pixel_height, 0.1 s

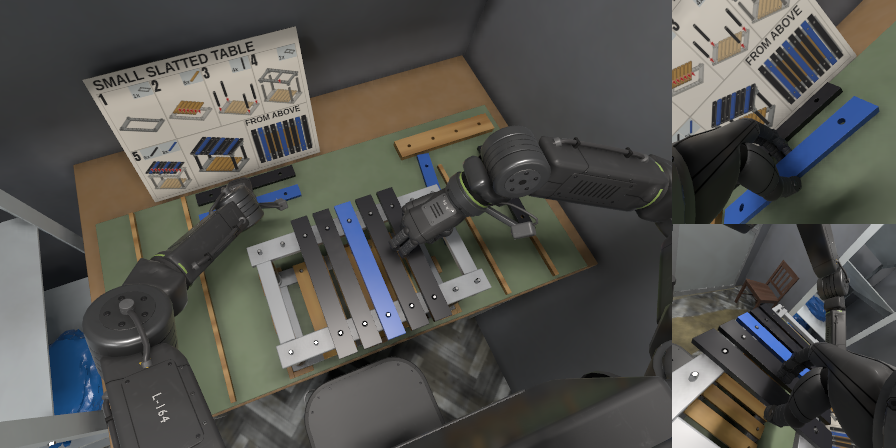R 142 588 209, -2 100 -1, -93 -2 -36, 37, tips 12 14 105, 19 64 106, 5 64 106, -9 35 50, -19 35 45. L -185 816 388, 0 100 0, 34 0 -94, 25, tips 12 -20 105, 20 -58 105, 5 -58 105, -8 -34 53, -18 -33 48. Base. Camera 847, 2 92 38, 100 -2 0

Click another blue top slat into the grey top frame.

R424241258505501490499t500501500i500500500m500500500r500498503l501498504 L250203029500501500485t502479494i499511497m500510497r500500498l501500499 B500500500
